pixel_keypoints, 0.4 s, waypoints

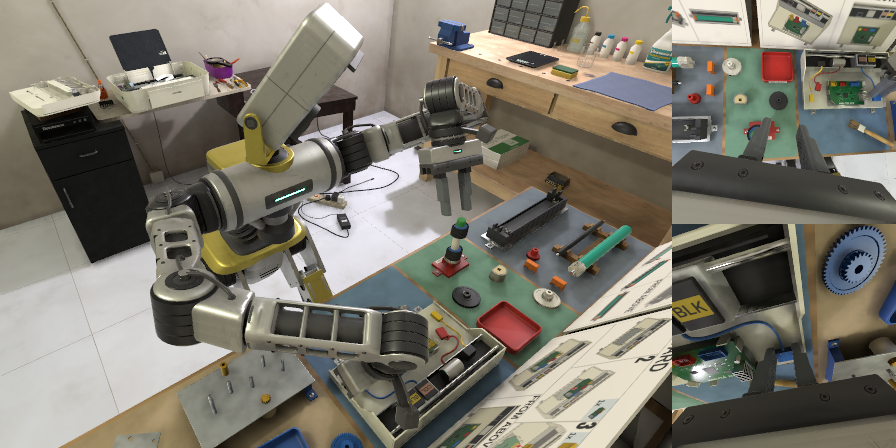R 35 254 689, -24 52 82, -81 36 -46, 23. L 232 -33 797, 17 96 21, -92 23 -31, 36. Base. Camera 1503, 1 -78 -62

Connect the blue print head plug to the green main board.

R533648499531707465521717480 L611380500 B500500500
